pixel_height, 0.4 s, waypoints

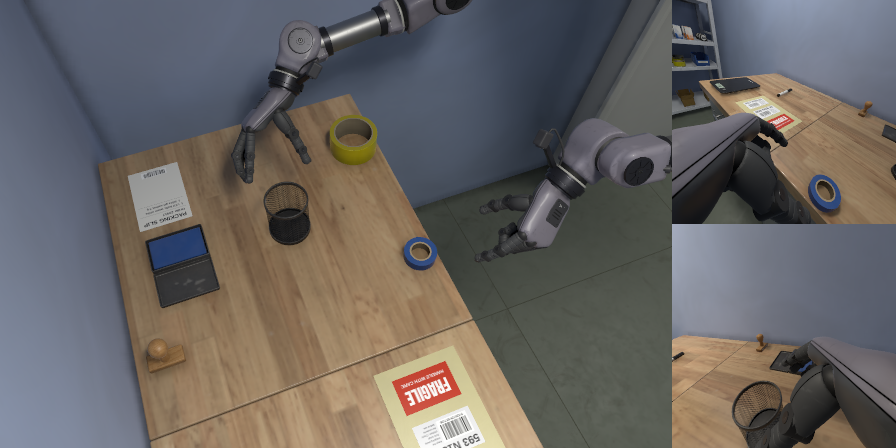R -114 792 623, 24 74 -63, -91 -7 -41, 96, tips 15 -10 123, 26 103 125, 5 104 125, -16 104 122, -39 100 104. L 251 809 490, -66 74 15, 14 -7 99, 56, tips 15 2 125, 25 -94 126, 5 -44 74, -11 -40 66, -27 -37 59. Camera 925, -1 85 53, 100 1 0

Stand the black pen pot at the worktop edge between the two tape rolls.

R284196091500500500500t500500500i500501499m500500500r500500500l500500500 L485233116t500500500i500501500m500500500r500500500l500500500
